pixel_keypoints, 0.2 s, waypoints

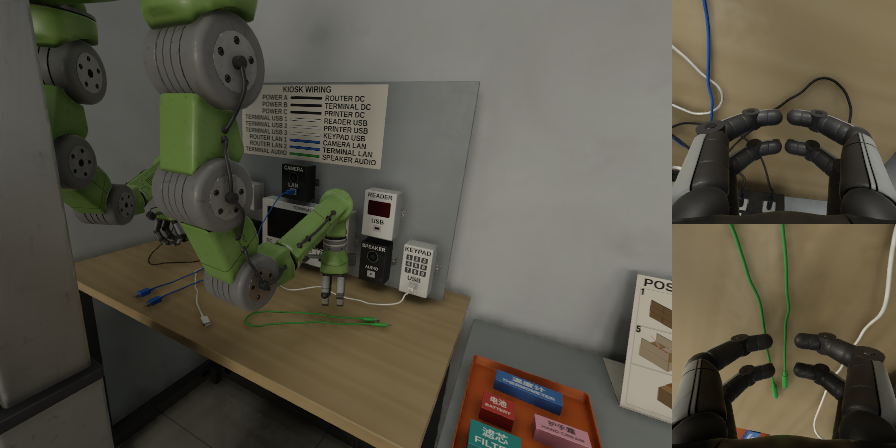R -5 202 868, -2 96 28, 7 -28 96, 21, tips 18 -18 131, 18 18 131, -18 18 131, -18 -18 131. L -550 68 1128, -4 95 32, -94 -15 30, 3, tips 19 10 131, 18 -9 130, -18 -10 130, -18 9 131. Base. Camera 1336, 6 -96 -28

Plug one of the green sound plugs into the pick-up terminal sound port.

R516552497514621497515609497t500500500i500500500m500501500r500500500 L335478500t500500500i500500500m500501500r500501501 B500500500
